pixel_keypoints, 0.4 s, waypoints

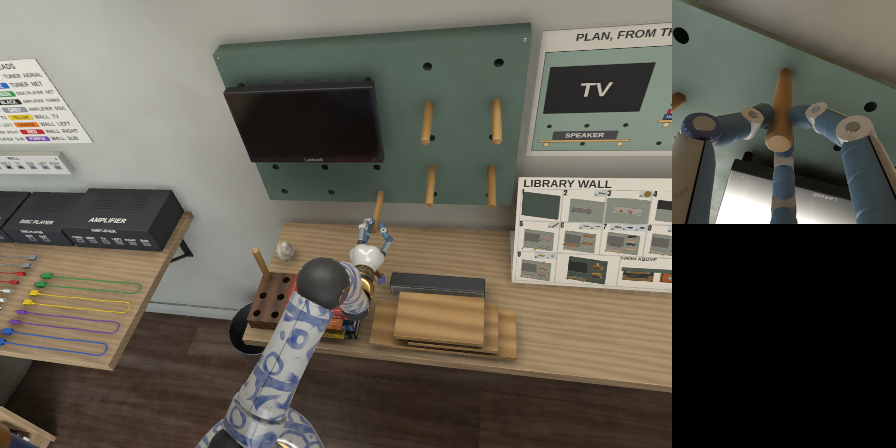R 104 6 1326, 22 -76 60, -97 -16 16, 13, tips 0 -17 146, 11 6 146, -12 7 146. Base. Camera 1186, -18 -66 -73

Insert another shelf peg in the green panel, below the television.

R529548508541496508534494506t500520490i479485485m522484484 B500500500
